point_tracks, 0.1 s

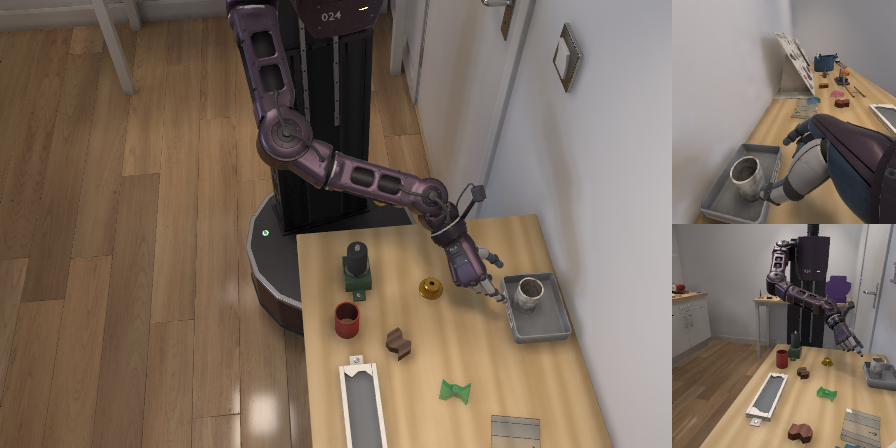R 290 101 1215, 74 42 53, -5 81 -58, 39, tips 13 4 105, 13 75 106, 5 37 61, -8 34 53, -17 32 47. Base. Camera 1146, -1 -58 -81
0: (455.0, 253.4, 1.152)
1: (497.5, 265.8, 1.232)
2: (500.7, 294.8, 1.198)
3: (0.013, 0.004, 0.105)
4: (0.013, 0.075, 0.106)
5: (0.005, 0.037, 0.061)
6: (-0.008, 0.034, 0.053)
7: (-0.017, 0.032, 0.047)
base: (0.000, 0.000, 0.000)

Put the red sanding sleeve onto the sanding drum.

0: (424.0, 252.2, 1.145)
1: (469.1, 266.8, 1.224)
2: (469.9, 296.0, 1.190)
4: (0.013, 0.076, 0.106)
6: (-0.008, 0.034, 0.055)
7: (-0.017, 0.032, 0.049)
